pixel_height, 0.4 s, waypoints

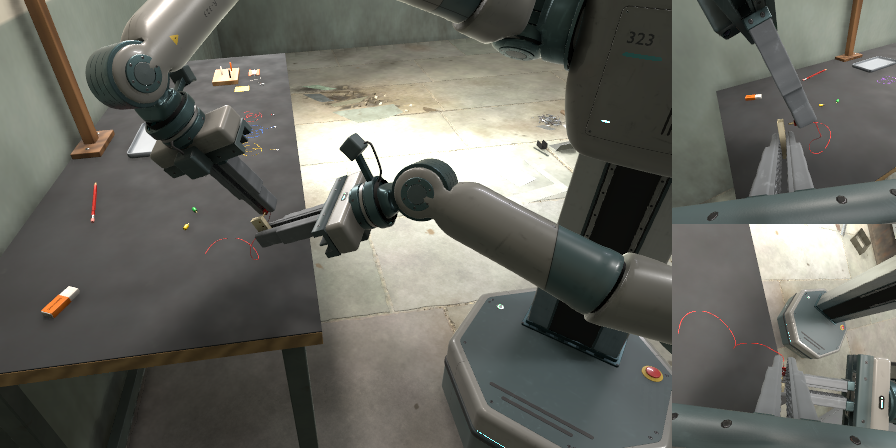R -127 383 573, 46 86 24, 88 -40 -25, 7. L -123 422 543, -86 44 25, 26 -4 97, 8. Camera 544, -3 60 80, 100 4 0

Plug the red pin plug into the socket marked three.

R263204160500500500493 L266234124500500500492
